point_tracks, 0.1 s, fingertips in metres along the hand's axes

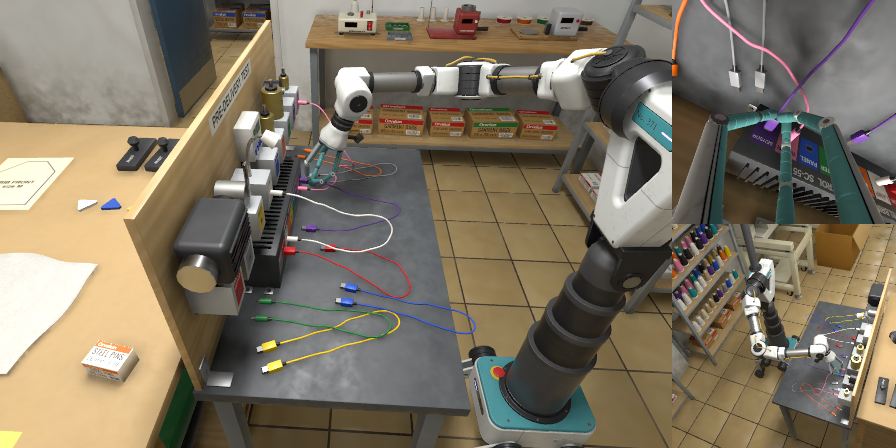R -70 -125 1216, -40 68 61, -7 64 -76, 6, tips 0 -18 199, 0 -6 198, 1 4 199. Base. Camera 740, 1 -77 -64
0: (327.3, 148.9, 1.142)
1: (311.9, 178.4, 1.226)
2: (311.0, 183.4, 1.206)
3 thumb: (0.000, -0.018, 0.199)
4 index: (0.000, -0.006, 0.198)
5 middle: (0.001, 0.004, 0.199)
base: (0.000, 0.000, 0.000)

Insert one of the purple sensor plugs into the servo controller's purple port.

0: (322.9, 148.8, 1.139)
1: (307.3, 177.9, 1.223)
2: (306.2, 184.1, 1.198)
3 thumb: (0.000, -0.003, 0.195)
4 index: (-0.015, -0.009, 0.192)
5 middle: (0.015, -0.009, 0.191)
